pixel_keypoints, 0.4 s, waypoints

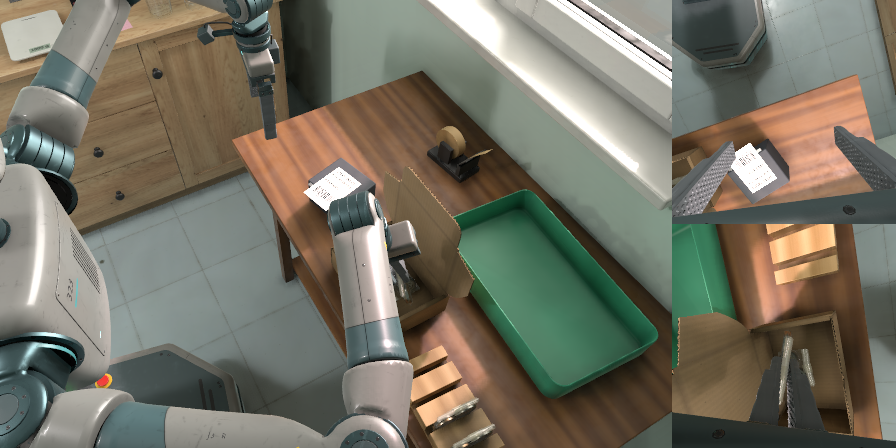R 120 99 1031, 35 41 84, -93 29 24, 9. L -155 -239 1154, 0 60 80, -30 -76 57, 128. Camera 1035, 0 -60 -80

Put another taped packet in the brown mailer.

R526514551555538547546547543 L420261500419299500435366500
